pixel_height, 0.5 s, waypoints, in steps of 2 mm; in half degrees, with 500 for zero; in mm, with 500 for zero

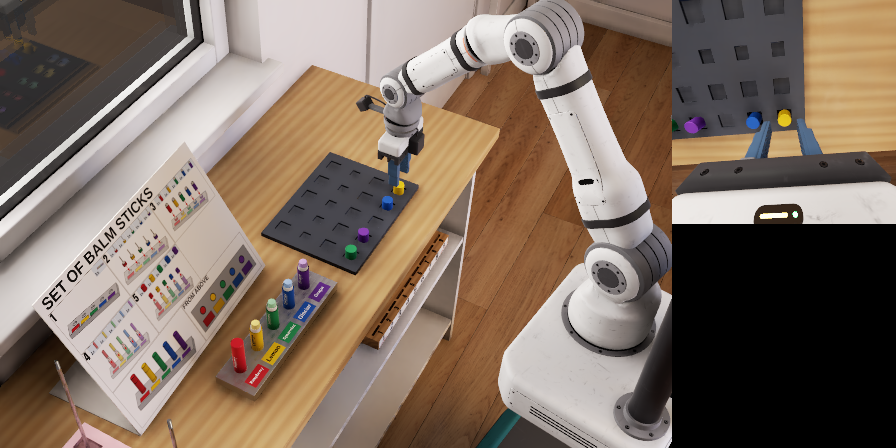R 129 1289 1392, 1 100 -1, 49 0 87, 36. Camera 2148, 0 72 70, 100 0 0

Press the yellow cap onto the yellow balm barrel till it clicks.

R398176424500500500500
